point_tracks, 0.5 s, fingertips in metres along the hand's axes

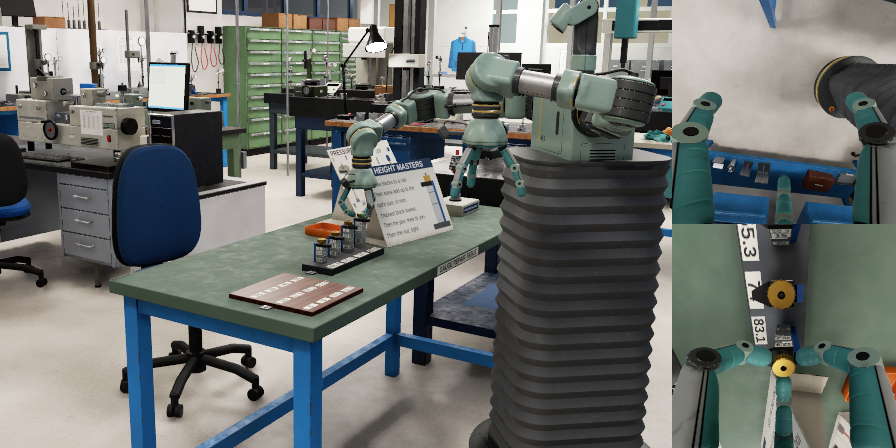R 74 -21 2322, -1 98 22, -43 -20 88, 30, tips 0 -23 132, 20 11 133, -20 11 132. L 313 -77 1657, -1 98 22, -13 -21 97, 142, tips 0 82 147, 71 -41 147, -71 -41 147. Base. Camera 582, 1 -98 -22
0: (360.4, 176.2, 2.296)
1: (363.6, 217.4, 2.301)
2: (356.0, 214.3, 2.344)
3 thumb: (0.000, -0.023, 0.132)
4 index: (0.020, 0.011, 0.133)
5 middle: (-0.020, 0.011, 0.132)
10: (484.1, 130.7, 1.631)
11: (470.0, 180.9, 1.735)
12: (493.8, 193.8, 1.578)
13 thumb: (0.000, 0.082, 0.147)
14 index: (0.071, -0.041, 0.147)
15 middle: (-0.071, -0.041, 0.147)
base: (0.000, 0.000, 0.000)

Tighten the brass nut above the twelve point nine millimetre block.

0: (360.5, 176.2, 2.296)
1: (366.5, 216.1, 2.320)
2: (353.0, 215.6, 2.324)
3 thumb: (0.000, -0.018, 0.132)
4 index: (0.016, 0.009, 0.133)
5 middle: (-0.016, 0.009, 0.132)
10: (484.1, 130.7, 1.631)
11: (470.0, 180.9, 1.735)
12: (493.8, 193.7, 1.578)
